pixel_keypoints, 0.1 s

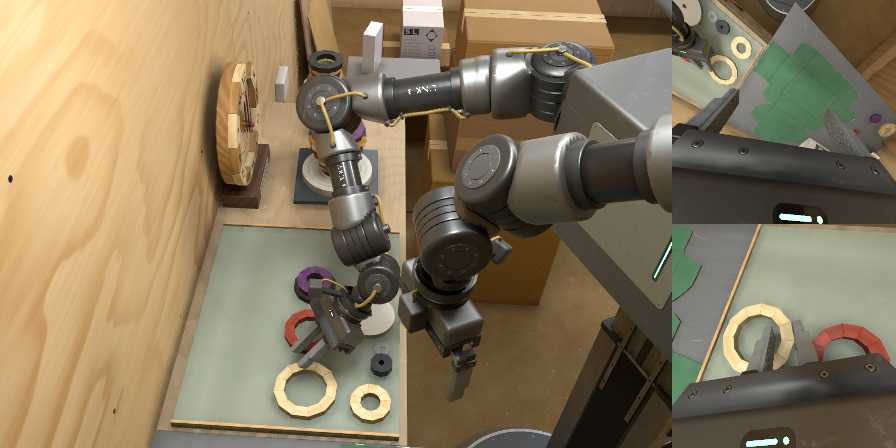R -62 238 1227, -66 69 30, -38 -65 66, 25. L 117 157 831, 0 71 70, 37 65 -66, 110. Base. Camera 1091, 0 -71 -70

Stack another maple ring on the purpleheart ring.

R505639508 L604595500 B500500500
